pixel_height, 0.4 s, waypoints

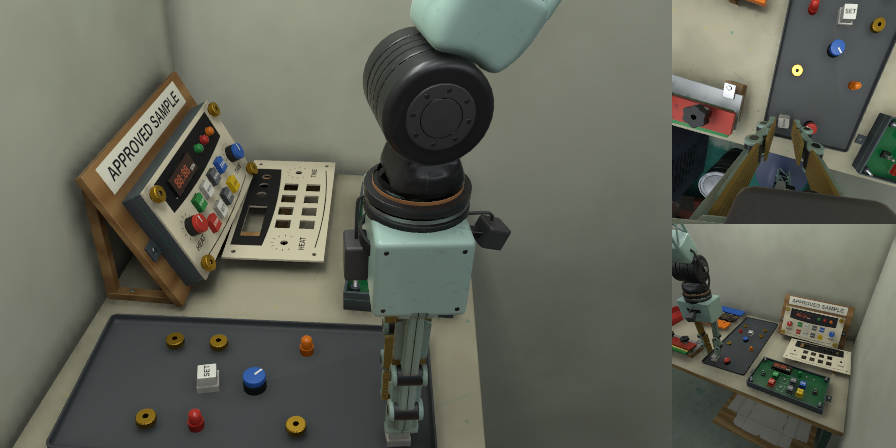R 69 537 477, 0 100 0, -4 0 100, 33. Base. Camera 604, 0 56 83, 100 0 0

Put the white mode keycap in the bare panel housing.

R399413042
